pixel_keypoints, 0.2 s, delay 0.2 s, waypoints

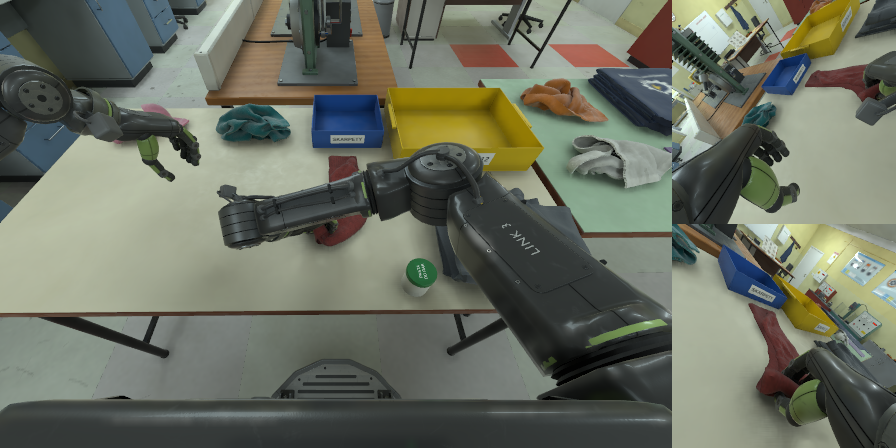R -51 7 606, 15 44 88, 69 -69 22, 7, tips 16 41 121, 21 62 125, 4 63 125, -13 62 122, -28 64 109. L -312 -115 527, -1 59 81, -53 68 -50, 40, tips 15 -20 124, 21 -74 125, 4 -74 125, -13 -75 122, -27 -77 109. Base. Head 0 54. Camera 513, 0 -59 -81

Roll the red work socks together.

R461466497474508501480499497t501507498i499493499m500495499r501495500l500497500 L310332501331429498358400503t500500500i500500500m500500500r500500500l500500500 B500500500
